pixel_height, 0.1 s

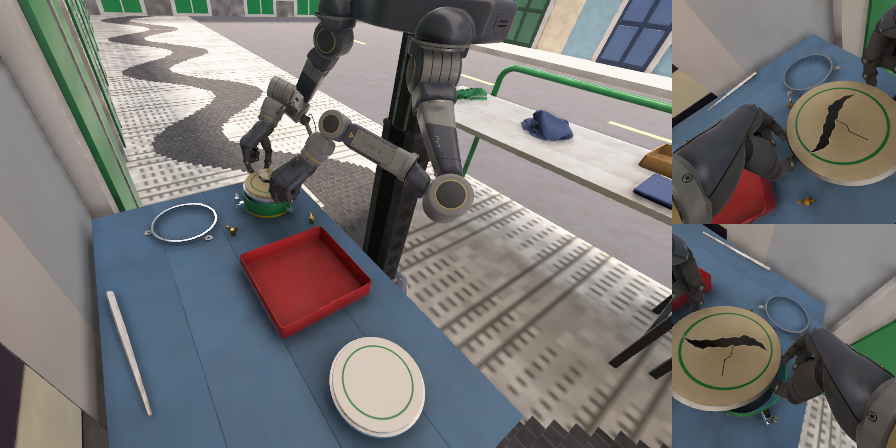R -201 475 821, 11 98 -16, -81 0 -59, 15, tips 13 26 124, 15 70 125, 6 43 72, -10 40 64, -21 39 58. L -105 475 678, -9 98 16, 86 0 51, 16, tips 15 -25 124, 15 -68 125, 6 -43 74, -10 -40 66, -21 -39 59. Base. Camera 577, 4 64 77, 100 -7 0

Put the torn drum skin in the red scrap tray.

R259168102500499500499t503501500i501500500m500500501r500500500l501500500 L284196102501501500499t502499500i501500500m500500499l501500500 B504522500
